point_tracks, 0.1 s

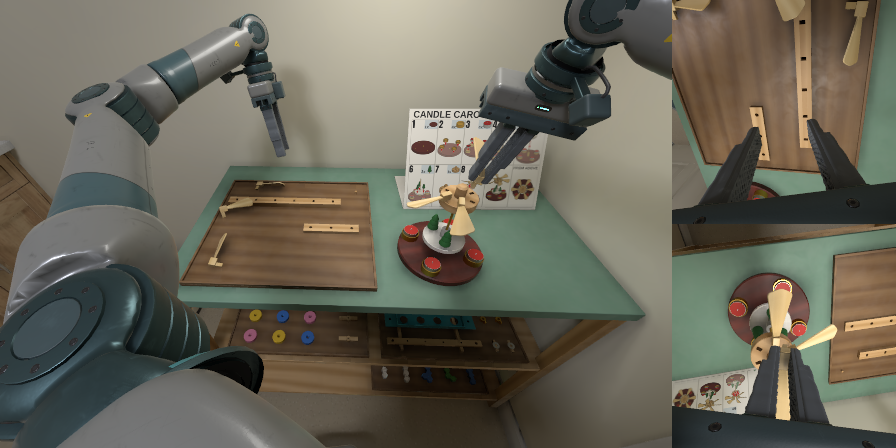R 258 -90 483, -6 49 87, -95 -29 10, 11. L -147 -206 744, 20 84 51, -3 -51 86, 55. Base. Head 40 43. Camera 567, 0 -73 -68
0: (524.9, 116.2, 0.379)
1: (489.0, 174.8, 0.482)
2: (471.3, 170.0, 0.485)
10: (267.1, 100.8, 0.683)
11: (283.1, 144.0, 0.776)
12: (279.2, 151.5, 0.711)
base: (0.000, 0.000, 0.000)
head: (0.698, 0.749)

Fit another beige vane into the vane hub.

0: (524.2, 110.8, 0.394)
1: (487.9, 171.9, 0.492)
2: (477.5, 166.4, 0.498)
10: (260.7, 116.6, 0.726)
11: (275.1, 150.1, 0.836)
12: (270.8, 163.1, 0.782)
